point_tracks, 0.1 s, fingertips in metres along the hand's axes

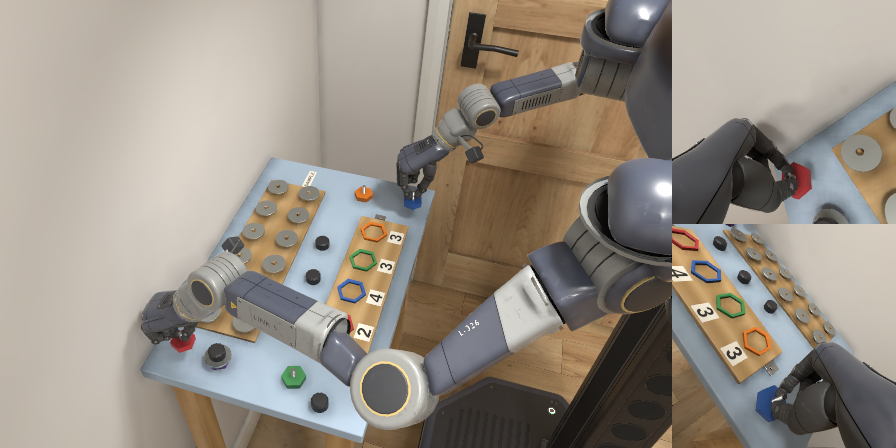R 168 -67 1278, 0 70 71, -100 7 -6, 0, tips 15 38 124, 16 55 126, 6 44 68, -10 40 60, -21 40 54. L -274 192 1027, 0 70 72, 95 22 -21, 0, tips 15 -37 124, 16 -55 126, 6 -44 67, -9 -40 59, -21 -39 54. Base. Camera 935, 0 -70 -72
0: (417.5, 148.9, 1.192)
1: (416.7, 192.1, 1.279)
2: (407.7, 192.7, 1.277)
3 thumb: (0.015, 0.038, 0.124)
4 index: (0.016, 0.055, 0.126)
5 middle: (0.006, 0.044, 0.068)
6 ring: (-0.010, 0.040, 0.060)
7 little: (-0.021, 0.040, 0.054)
10: (164.8, 290.3, 0.942)
11: (183.9, 334.0, 1.025)
12: (173.7, 331.0, 1.029)
13 thumb: (0.015, -0.037, 0.124)
14 index: (0.016, -0.055, 0.126)
15 middle: (0.006, -0.044, 0.067)
16 ring: (-0.009, -0.040, 0.059)
17 little: (-0.021, -0.039, 0.054)
base: (0.000, 0.000, 0.000)

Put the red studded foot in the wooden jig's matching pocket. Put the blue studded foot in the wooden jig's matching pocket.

0: (411.3, 149.6, 1.160)
1: (410.5, 193.6, 1.247)
2: (401.2, 194.6, 1.245)
3 thumb: (0.017, 0.049, 0.120)
4 index: (0.018, 0.044, 0.122)
5 middle: (0.006, 0.044, 0.065)
6 ring: (-0.010, 0.041, 0.057)
7 little: (-0.021, 0.041, 0.052)
10: (186.9, 280.1, 0.934)
11: (204.4, 324.9, 1.018)
12: (194.5, 321.1, 1.023)
13 thumb: (0.016, -0.047, 0.121)
14 index: (0.018, -0.044, 0.122)
15 middle: (0.006, -0.044, 0.065)
16 ring: (-0.010, -0.041, 0.057)
17 little: (-0.020, -0.040, 0.052)
